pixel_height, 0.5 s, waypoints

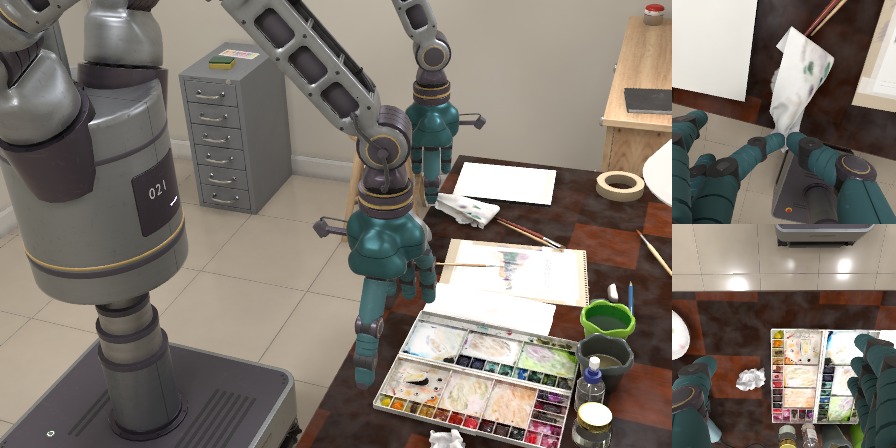R 42 853 1056, 0 100 0, 37 0 93, 202, tips 0 -119 232, 37 117 234, 0 117 235, -37 117 234. L 179 953 1693, 1 100 0, -10 0 -100, 0, tips 0 18 232, 37 -124 232, 0 -10 235, -37 -124 232. Camera 1017, -3 52 85, 100 5 0

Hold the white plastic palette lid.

R388325164500500500500t500500501i500499500m500499500r500499499 L423192049500516500500t500491496i500500500m500514493r500499500
